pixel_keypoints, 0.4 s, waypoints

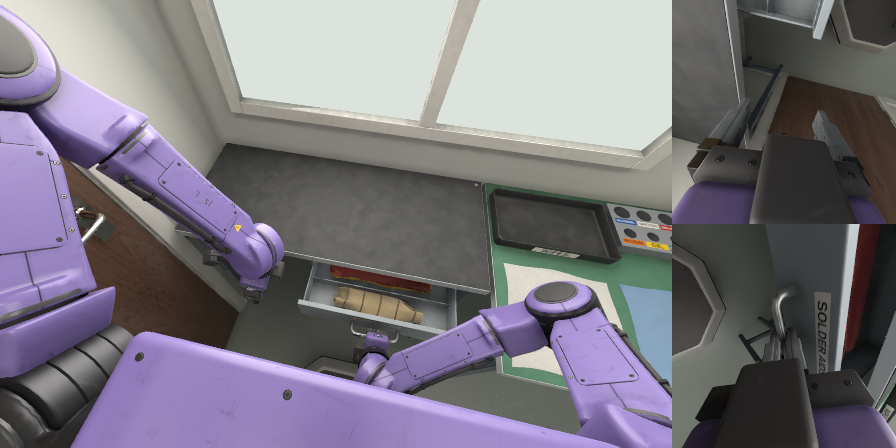R 97 293 723, 11 -1 99, 17 -99 -3, 10. L -170 120 652, -17 36 92, -22 89 -39, 90. Base. Head 12 58. Camera 1478, 0 -53 -85

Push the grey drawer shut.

R539664556539636547540625543 L423557500 B500500500
